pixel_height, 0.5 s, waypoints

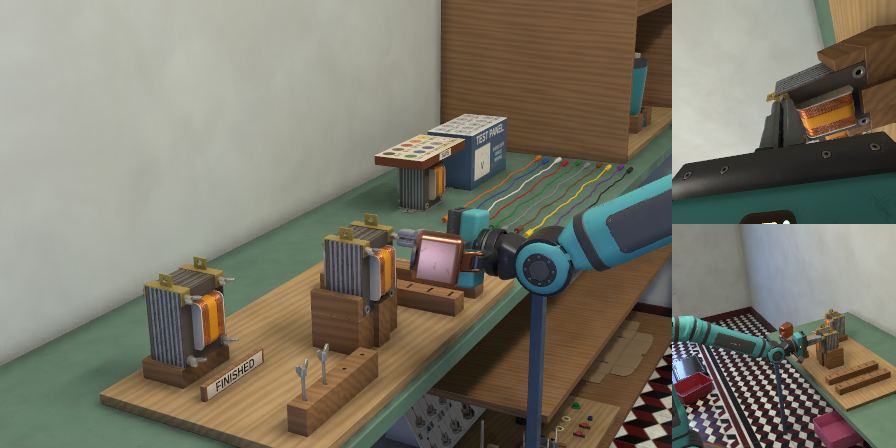R 95 471 1356, -86 0 51, -9 98 -15, 2. Base. Camera 653, -1 31 95, 100 3 0

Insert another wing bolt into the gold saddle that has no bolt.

R405237183371500578498 B500500500
